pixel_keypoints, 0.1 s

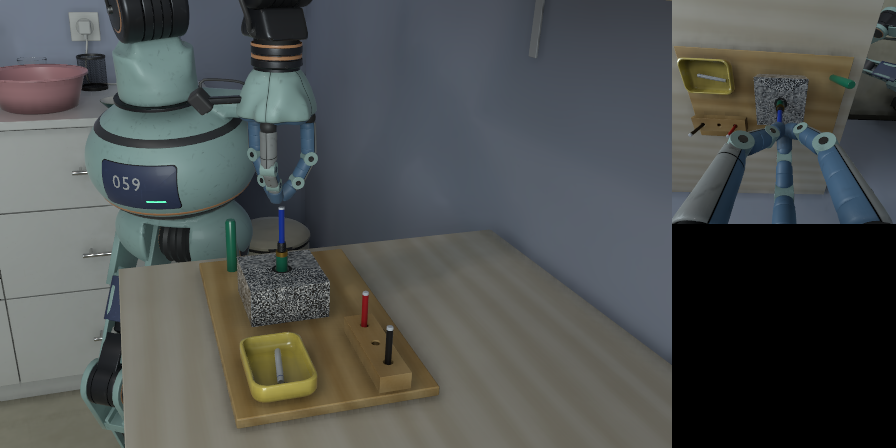R -72 -42 831, -3 92 38, 18 -37 91, 0, tips 0 -6 147, 5 5 148, -6 4 146. Base. Camera 446, 2 -92 -38

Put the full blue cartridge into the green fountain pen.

R421280528422426527425418526t500498499i503500498m497501499 B500500500
